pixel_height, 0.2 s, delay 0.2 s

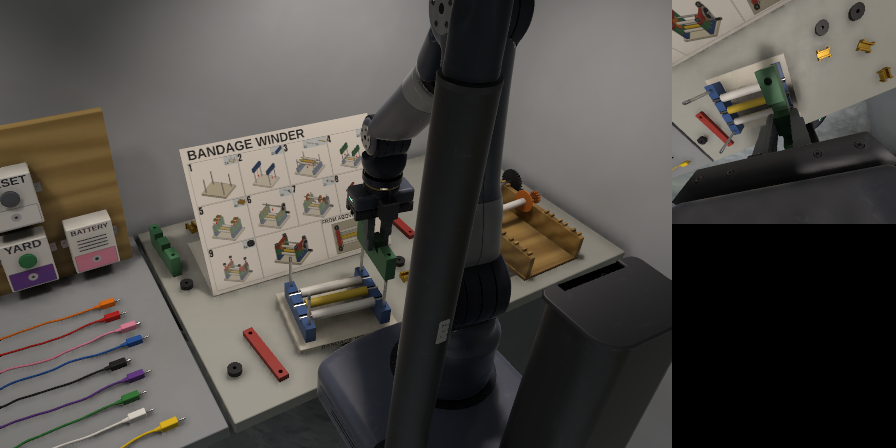R 100 685 889, 0 100 0, 94 0 35, 20. Base. Camera 851, 2 59 81, 100 -4 0

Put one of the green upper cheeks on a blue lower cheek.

R375248149500500500480 B500500500
